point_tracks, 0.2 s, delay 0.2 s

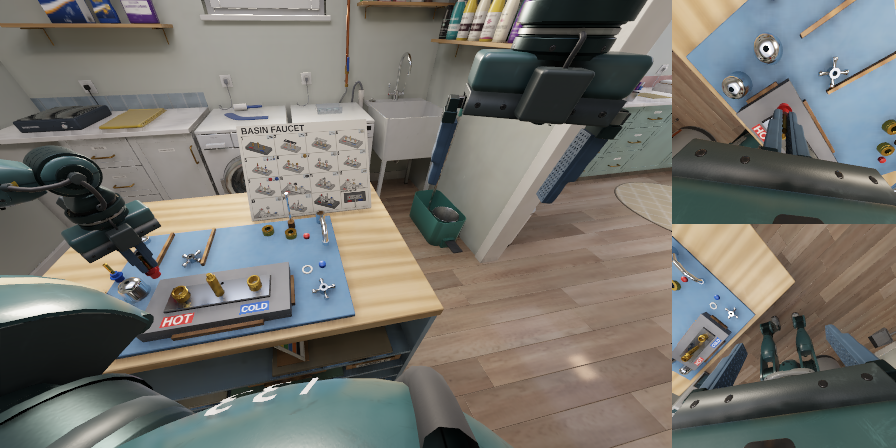R 180 -51 264, 0 76 66, 94 22 -25, 110. L -387 81 457, -1 75 66, 57 -54 62, 7. Base. Camera 492, 0 -76 -66
0: (553.2, 52.0, 0.185)
1: (430.1, 171.3, 0.280)
2: (553.6, 189.9, 0.248)
10: (105.6, 217.7, 0.377)
11: (152.1, 258.5, 0.465)
12: (137.6, 267.1, 0.448)
base: (0.000, 0.000, 0.000)

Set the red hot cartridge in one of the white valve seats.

0: (552.7, 52.6, 0.185)
1: (429.9, 171.5, 0.280)
2: (553.2, 190.2, 0.248)
10: (124.3, 227.2, 0.354)
11: (168.0, 269.7, 0.439)
12: (157.1, 276.7, 0.427)
